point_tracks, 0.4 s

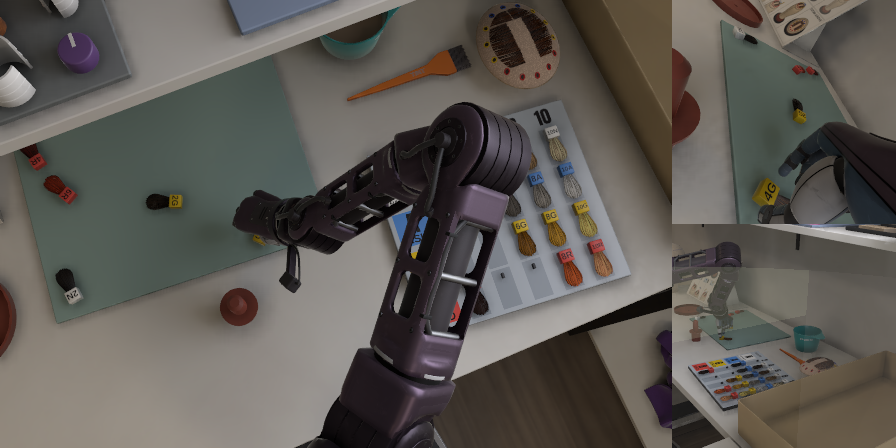R -115 15 1121, 0 24 97, -91 -40 10, 19, tips 13 17 105, 12 61 105, 5 36 62, -9 34 55, -18 33 50. Base. Camera 1130, 0 -23 -97
0: (250.0, 213.4, 1.004)
1: (270.4, 238.3, 1.119)
2: (247.4, 228.0, 1.123)
3: (0.013, 0.017, 0.105)
4: (0.012, 0.061, 0.105)
5: (0.005, 0.036, 0.062)
6: (-0.009, 0.034, 0.055)
7: (-0.018, 0.033, 0.050)
base: (0.000, 0.000, 0.000)

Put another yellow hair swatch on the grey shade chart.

0: (250.6, 216.2, 1.017)
1: (268.0, 238.8, 1.132)
2: (250.7, 231.0, 1.135)
3: (0.013, 0.024, 0.105)
4: (0.012, 0.053, 0.106)
7: (-0.017, 0.033, 0.050)
